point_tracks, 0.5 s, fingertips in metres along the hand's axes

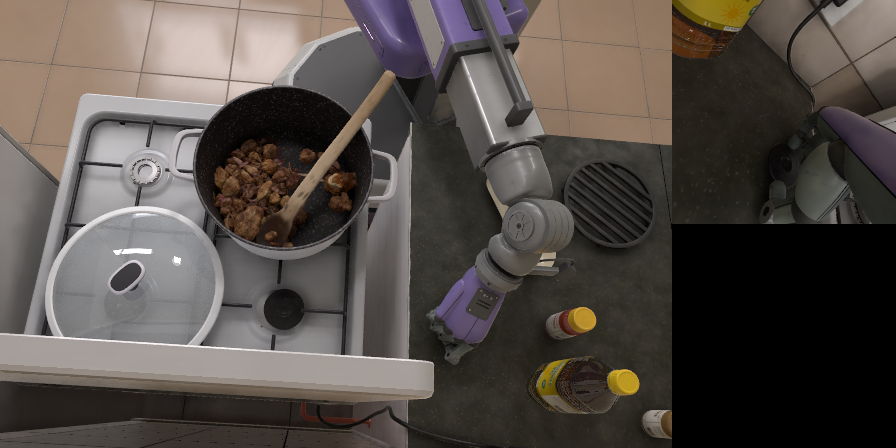R 175 153 836, -25 23 94, -37 87 -31, 21, tips 16 20 105, 16 78 105, 6 33 80, -8 30 73, -17 31 64. Camera 825, 7 -32 -95
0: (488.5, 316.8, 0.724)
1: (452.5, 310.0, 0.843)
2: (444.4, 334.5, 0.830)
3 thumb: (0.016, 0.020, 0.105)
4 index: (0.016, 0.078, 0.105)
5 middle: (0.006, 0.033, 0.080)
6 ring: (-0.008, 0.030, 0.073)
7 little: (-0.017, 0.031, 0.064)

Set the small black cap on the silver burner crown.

0: (489.6, 316.9, 0.718)
1: (452.6, 311.8, 0.837)
2: (445.6, 332.8, 0.826)
3 thumb: (0.016, 0.023, 0.105)
4 index: (0.017, 0.073, 0.103)
5 middle: (0.006, 0.032, 0.074)
6 ring: (-0.008, 0.028, 0.066)
7 little: (-0.016, 0.031, 0.059)
